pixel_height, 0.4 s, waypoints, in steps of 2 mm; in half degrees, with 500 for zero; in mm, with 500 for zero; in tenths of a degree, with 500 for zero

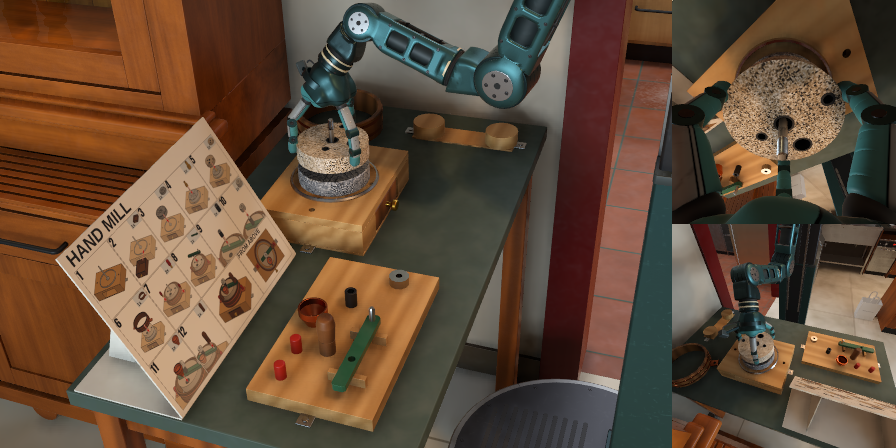R -57 840 1472, 0 100 -1, 100 0 5, 128, tips 0 -72 153, 63 36 153, -63 36 153. Base. Camera 1785, -3 57 82, 100 6 0

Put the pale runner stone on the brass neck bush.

R333149465500500500485t500559491i426461473m574459473
